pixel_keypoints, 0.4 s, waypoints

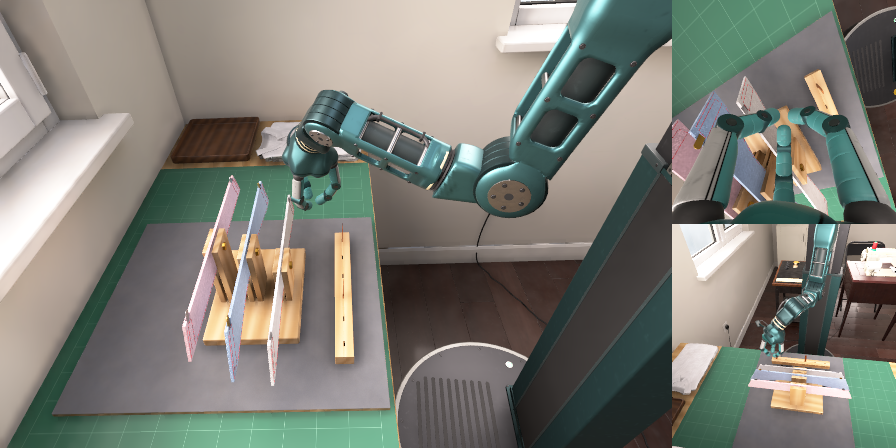R -48 -51 802, -2 64 77, 51 66 -55, 13, tips 0 -15 152, 13 7 152, -13 8 152. Base. Camera 649, -4 -74 -68

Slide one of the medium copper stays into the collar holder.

R500417551498481536508497528t500500500i501500500m501500501 B500500500
